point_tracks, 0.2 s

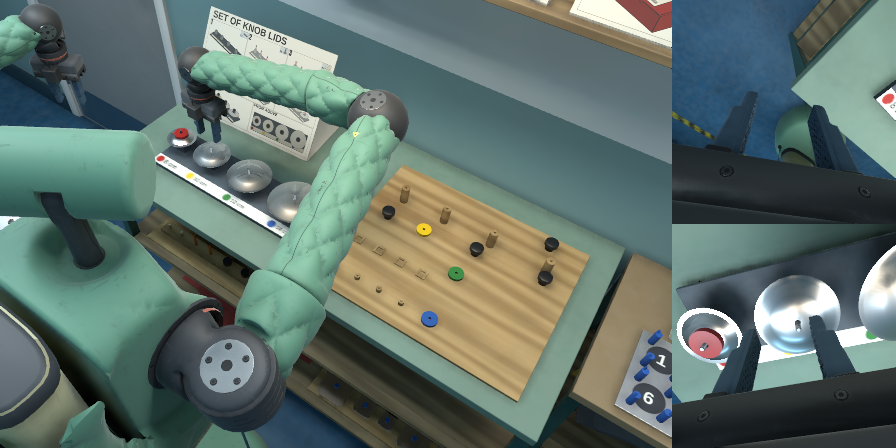R -333 -238 1485, -4 63 77, 82 47 -34, 47. L -680 -323 1452, -4 64 77, 99 11 -4, 48. Base. Camera 1124, 4 -64 -77
0: (201.5, 95.2, 1.392)
1: (198.5, 126.9, 1.496)
2: (217.4, 137.4, 1.474)
10: (53.7, 56.5, 1.360)
11: (82.7, 98.2, 1.451)
12: (56.8, 95.6, 1.454)
base: (0.000, 0.000, 0.000)

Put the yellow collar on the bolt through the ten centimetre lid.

0: (220.8, 102.3, 1.377)
1: (216.5, 134.1, 1.481)
2: (235.9, 144.7, 1.458)
10: (53.5, 56.5, 1.360)
11: (82.6, 98.2, 1.451)
12: (56.6, 95.6, 1.454)
